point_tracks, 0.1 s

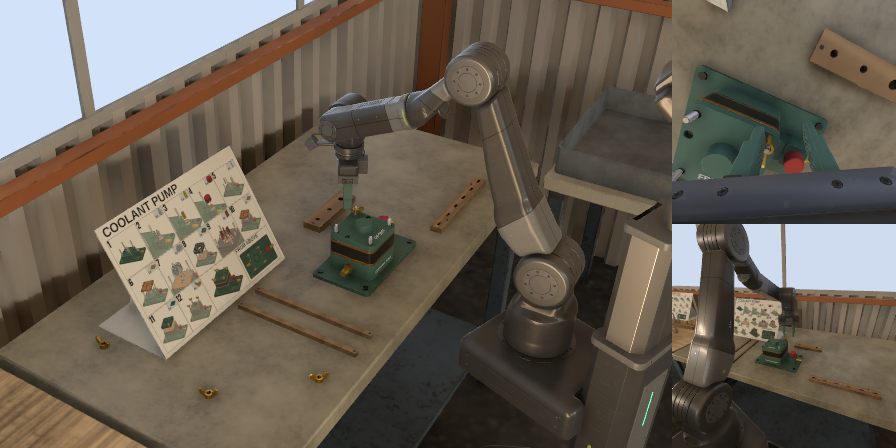R 27 -60 1968, -2 83 55, 2 -55 83, 40. Base. Camera 1169, 1 -83 -55
0: (347.7, 153.2, 1.901)
1: (346.4, 204.3, 1.943)
2: (346.7, 191.0, 1.993)
base: (0.000, 0.000, 0.000)

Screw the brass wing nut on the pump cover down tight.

0: (351.1, 149.9, 1.915)
1: (349.5, 200.6, 1.957)
2: (349.8, 187.5, 2.006)
